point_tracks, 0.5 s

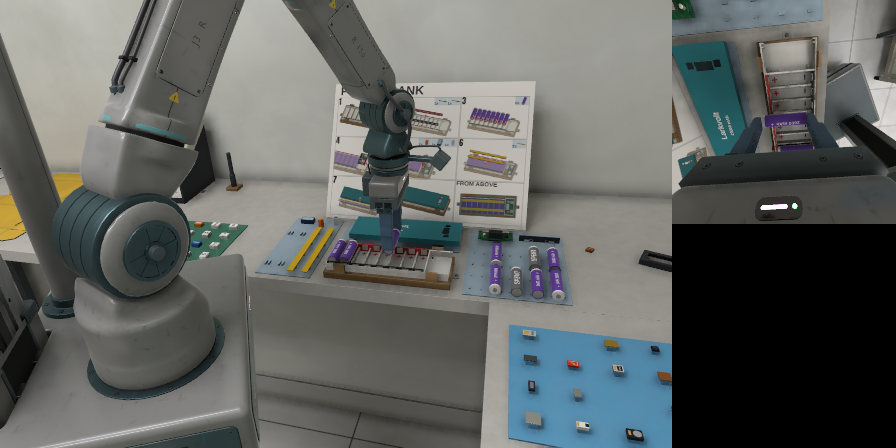R 100 17 902, 9 89 46, -29 46 -84, 64. Base. Camera 501, -8 -89 -46
0: (388.3, 169.6, 0.848)
1: (395.3, 221.5, 0.938)
2: (386.1, 243.8, 0.867)
base: (0.000, 0.000, 0.000)

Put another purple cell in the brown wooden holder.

0: (354.4, 176.3, 0.857)
1: (363.7, 228.3, 0.943)
2: (353.3, 248.3, 0.880)
